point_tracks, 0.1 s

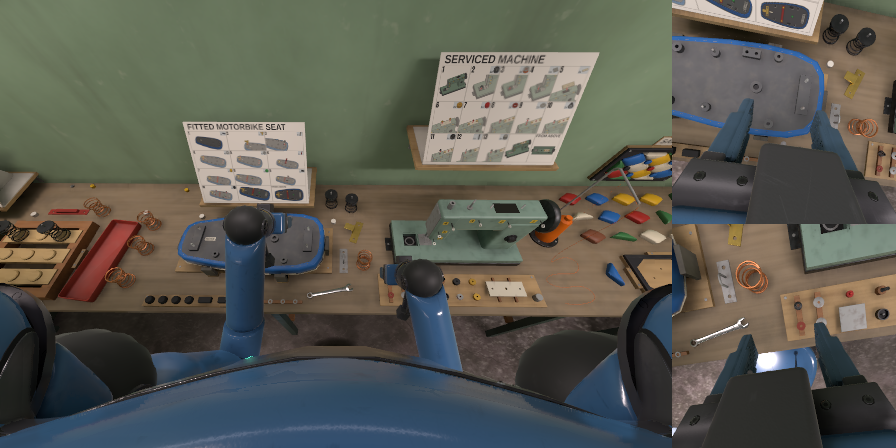R 170 139 709, 0 14 99, 100 0 0, 64. L -169 -6 692, 1 -4 100, 100 2 -1, 64. Base. Head 0 58. Camera 914, 0 -53 -85
0: (406.2, 273.9, 0.590)
1: (379.7, 271.4, 0.709)
2: (409.1, 271.4, 0.709)
10: (261.5, 222.3, 0.572)
11: (289.6, 221.0, 0.691)
12: (259.5, 220.6, 0.692)
base: (0.000, 0.000, 0.000)
head: (0.002, 1.012)

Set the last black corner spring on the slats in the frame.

0: (405.0, 273.8, 0.590)
1: (378.9, 271.3, 0.709)
2: (408.3, 271.3, 0.708)
10: (260.2, 222.4, 0.572)
11: (288.6, 221.1, 0.692)
12: (258.5, 220.7, 0.692)
base: (0.001, -0.021, -0.002)
